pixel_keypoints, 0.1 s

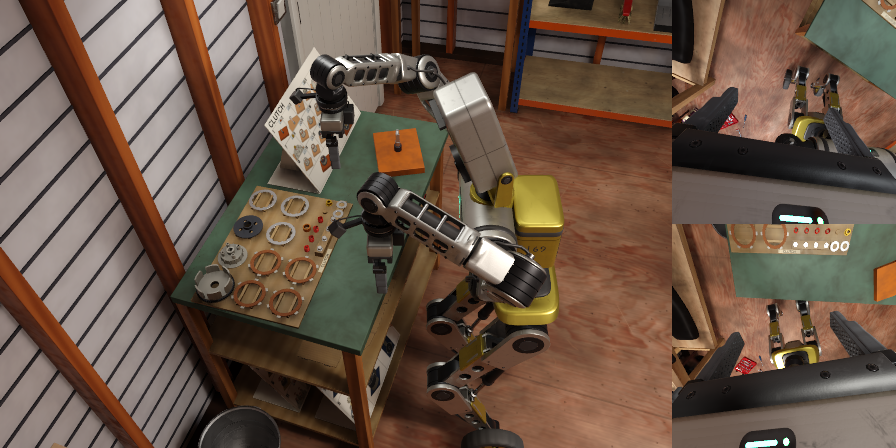R 4 -183 1533, 10 66 75, 9 -75 65, 110. L 97 82 1334, 10 66 75, 9 -75 65, 110. Base. Camera 1527, -10 -66 -75

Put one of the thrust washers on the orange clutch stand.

R496322500498411500503356500 L543501500547522500545597500 B500500448
